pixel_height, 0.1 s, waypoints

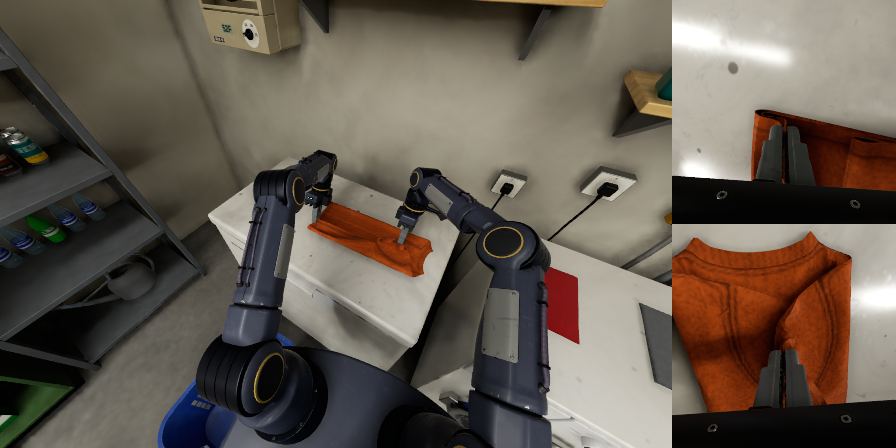R 226 634 482, -15 96 -25, -51 -29 -81, 2. L -79 655 599, -18 94 -29, 49 34 80, 3. Base. Head 20 49. Camera 687, 0 75 66, 100 0 0

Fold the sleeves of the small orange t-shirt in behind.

R401240040503500499498 L315218029500500500501 B500500500 E497499
